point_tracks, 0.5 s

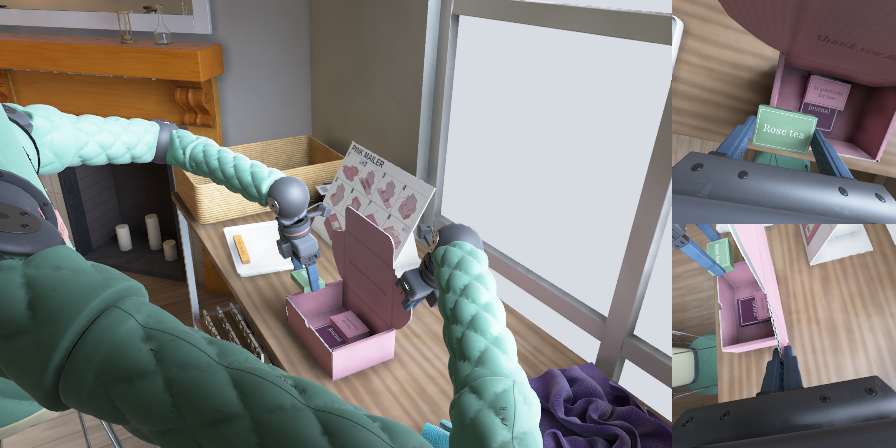R 146 156 1082, -26 54 80, 87 -22 44, 2. L -67 120 1245, 15 84 51, 48 39 -79, 74. Base. Camera 796, 0 -89 -45
0: (433.8, 273.3, 0.986)
1: (404.4, 303.4, 1.077)
2: (413.6, 300.3, 1.086)
10: (295.4, 231.7, 1.184)
11: (314.7, 285.7, 1.209)
12: (296.8, 266.4, 1.282)
base: (0.000, 0.000, 0.000)

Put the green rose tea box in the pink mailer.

0: (434.3, 274.0, 0.985)
1: (405.3, 303.9, 1.076)
2: (413.6, 301.1, 1.085)
10: (313.6, 272.4, 1.143)
11: (332.9, 327.1, 1.169)
12: (314.0, 305.6, 1.240)
